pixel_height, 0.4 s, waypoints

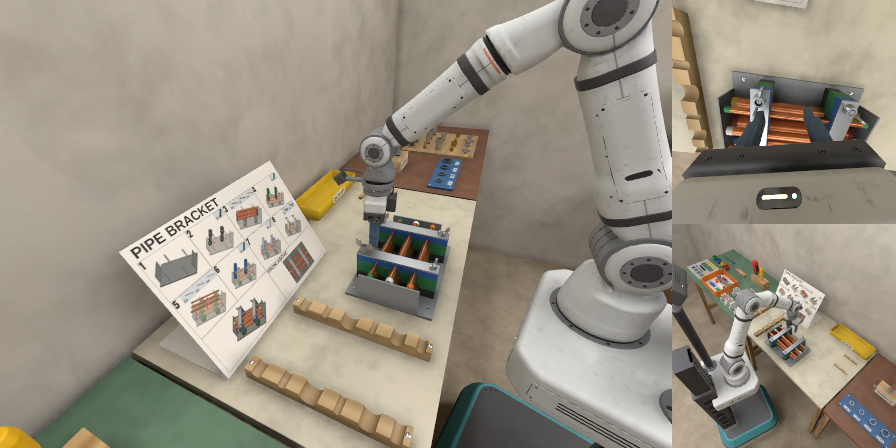R 82 440 628, -1 100 1, 22 -1 98, 55. Base. Camera 558, -2 54 84, 100 4 0

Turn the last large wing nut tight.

R361236117500490500501 B500500500
